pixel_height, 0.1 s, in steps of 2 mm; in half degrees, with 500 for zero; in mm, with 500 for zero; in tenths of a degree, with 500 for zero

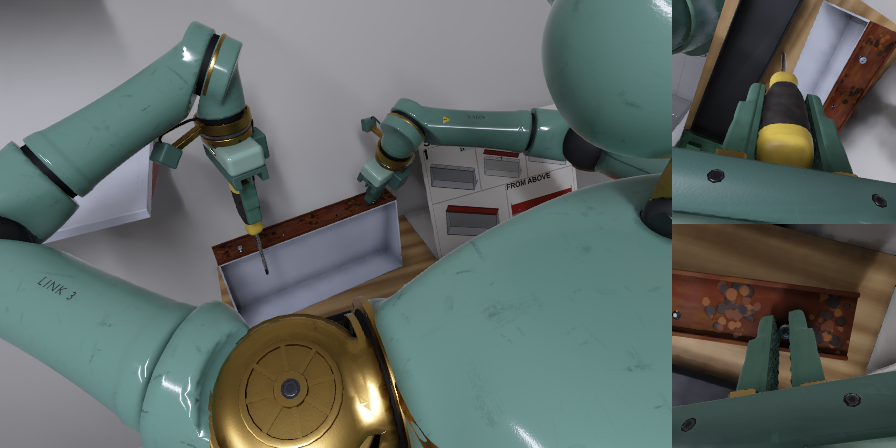R 44 517 679, -27 92 28, 70 -1 71, 10. L -155 356 452, 0 100 0, -55 0 83, 29. Base. Camera 1568, -5 66 75, 100 7 0

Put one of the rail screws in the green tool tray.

R372194526499489499498 L247207606500500500471 B500500500
